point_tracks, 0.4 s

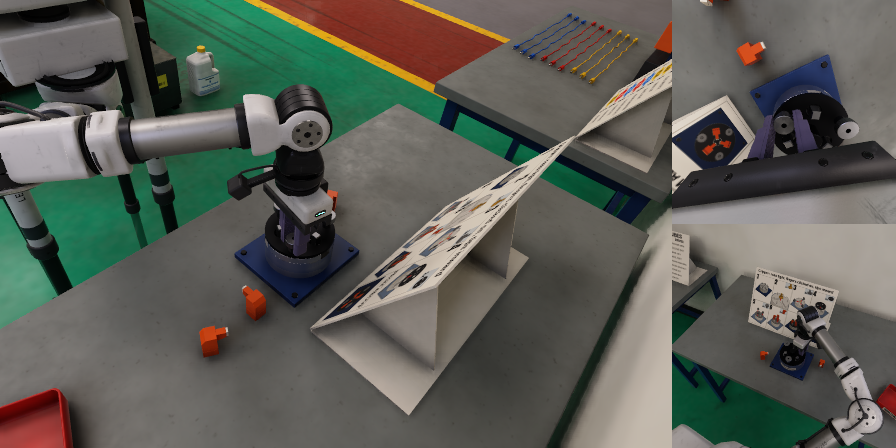R -67 26 707, -11 70 70, -60 -61 51, 25. Base. Camera 1467, 12 -70 -71
0: (296.8, 181.6, 0.623)
1: (300.7, 248.6, 0.695)
2: (284.9, 230.7, 0.719)
base: (0.000, 0.000, 0.000)

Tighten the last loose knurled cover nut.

0: (296.9, 181.5, 0.624)
1: (300.7, 251.1, 0.693)
2: (285.4, 227.6, 0.724)
